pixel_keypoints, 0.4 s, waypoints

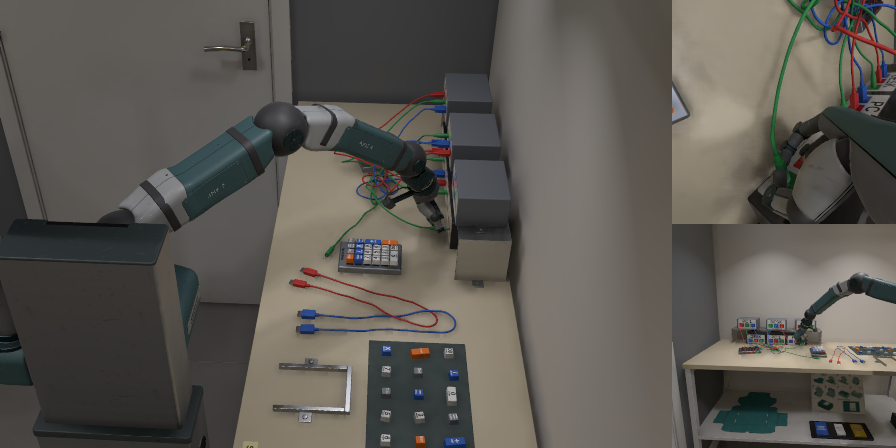R 244 17 1911, 51 83 21, 0 -24 97, 0, tips 20 34 106, 22 54 107, 6 45 63. Base. Camera 1184, 0 -80 -60

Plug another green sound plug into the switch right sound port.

R585444499611512499609509499t502520489i502481487m500500500 B500500500
